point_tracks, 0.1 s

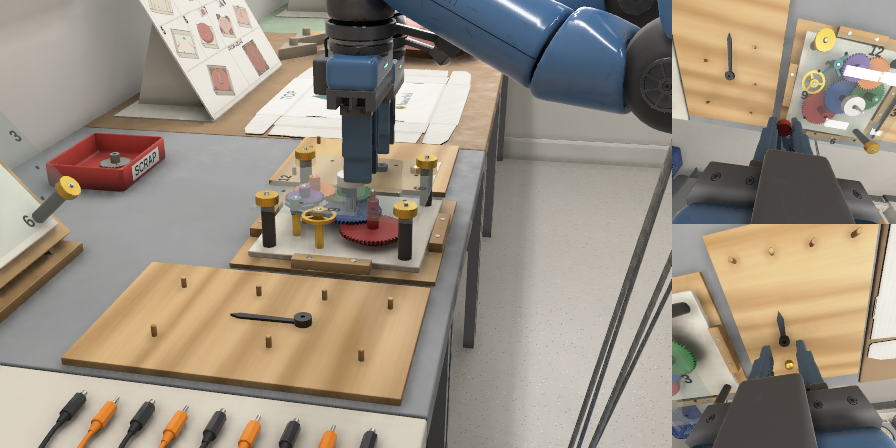R 66 -120 1222, 2 92 40, 22 -40 89, 34. L 26 -61 896, 1 92 40, 23 -39 89, 21. Base. Camera 440, -1 -91 -40
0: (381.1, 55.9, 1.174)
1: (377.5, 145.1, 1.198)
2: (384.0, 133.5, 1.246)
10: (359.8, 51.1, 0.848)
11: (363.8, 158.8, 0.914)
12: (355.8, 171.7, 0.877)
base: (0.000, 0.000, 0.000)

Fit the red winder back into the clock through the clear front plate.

0: (381.2, 55.9, 1.174)
1: (377.5, 145.2, 1.198)
2: (384.1, 133.5, 1.246)
10: (368.1, 45.8, 0.895)
11: (369.8, 151.1, 0.953)
12: (366.2, 157.0, 0.935)
